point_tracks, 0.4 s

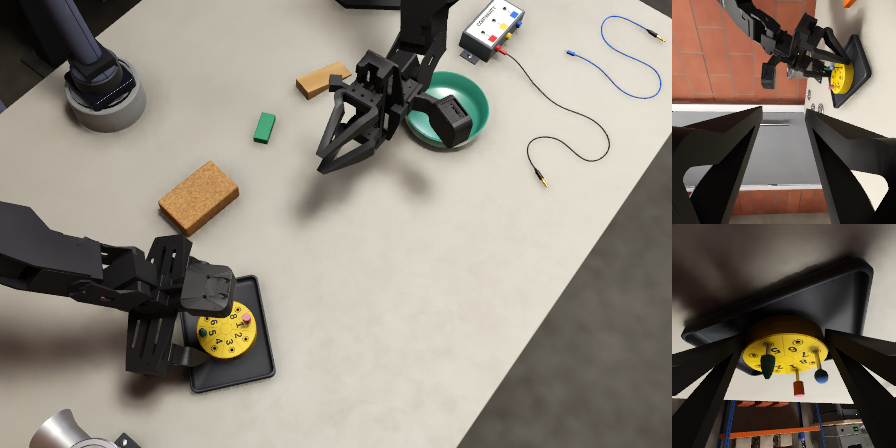R -149 122 803, 45 40 80, 10 -91 40, 65. L -8 -74 767, -57 75 -34, 1 42 91, 34. Camera 807, 4 -43 -90
0: (140.2, 294.3, 0.707)
1: (202.7, 361.5, 0.787)
2: (215.1, 291.9, 0.820)
10: (385.7, 85.2, 0.807)
11: (328.0, 169.1, 0.792)
12: (327.1, 144.8, 0.742)

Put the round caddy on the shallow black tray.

0: (140.2, 294.4, 0.707)
1: (202.9, 362.0, 0.786)
2: (215.4, 291.2, 0.820)
